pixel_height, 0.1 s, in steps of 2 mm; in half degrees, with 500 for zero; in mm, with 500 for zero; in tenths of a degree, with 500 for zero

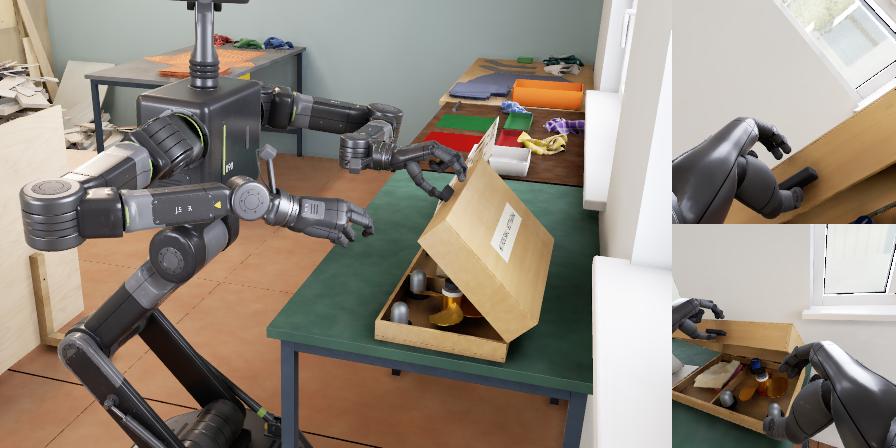R 28 515 1305, 39 68 62, 92 -26 -29, 60, tips 15 9 124, 24 84 125, 6 84 125, -10 40 66, -21 39 59. L 249 485 1502, 73 64 -25, -60 77 21, 45, tips 16 -15 124, 24 -75 125, 7 -75 125, -10 -40 66, -21 -39 60. Base. Camera 1556, 1 36 93, 100 -2 0

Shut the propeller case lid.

R345229521500500500499t500500500m500500500r500500500l500500500 L447185534499500497505t500501500i500497500m500497500r500500500l500500500
